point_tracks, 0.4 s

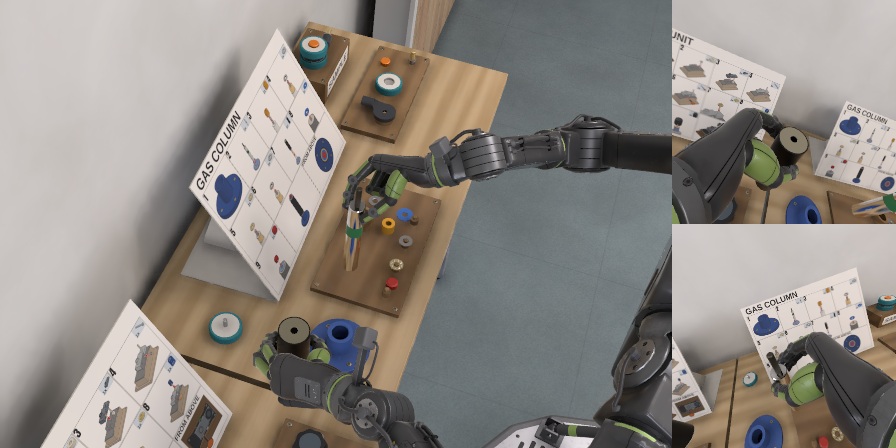R 36 -25 1541, -63 76 18, -63 -63 46, 21, tips 15 27 125, 24 62 125, 7 64 125, -10 41 56, -22 42 51. L -64 174 1379, -10 -34 94, 99 -5 9, 40, tips 15 -18 124, 23 -71 125, 6 -75 125, -10 -43 56, -22 -42 51. Base. Camera 1427, 4 -62 -78
0: (403.3, 151.2, 1.520)
1: (364.7, 215.3, 1.531)
2: (348.7, 199.9, 1.550)
3: (0.015, 0.027, 0.125)
4: (0.024, 0.062, 0.125)
5: (0.007, 0.064, 0.125)
6: (-0.010, 0.041, 0.056)
7: (-0.022, 0.042, 0.051)
10: (296.9, 381.2, 1.267)
11: (311.8, 339.9, 1.382)
12: (271.1, 342.2, 1.376)
13: (0.015, -0.018, 0.124)
14: (0.023, -0.071, 0.125)
15: (0.006, -0.075, 0.125)
16: (-0.010, -0.043, 0.056)
17: (-0.022, -0.042, 0.051)
base: (0.000, 0.000, 0.000)

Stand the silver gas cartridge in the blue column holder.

0: (393.0, 188.5, 1.467)
1: (354.4, 254.6, 1.480)
2: (342.7, 244.7, 1.491)
3: (0.018, 0.053, 0.116)
4: (0.022, 0.051, 0.122)
5: (0.006, 0.050, 0.120)
6: (-0.010, 0.042, 0.056)
7: (-0.021, 0.041, 0.051)
10: (297.3, 380.9, 1.266)
11: (307.1, 339.9, 1.380)
12: (276.4, 341.7, 1.376)
13: (0.018, -0.046, 0.116)
14: (0.022, -0.059, 0.122)
15: (0.006, -0.059, 0.121)
16: (-0.010, -0.044, 0.056)
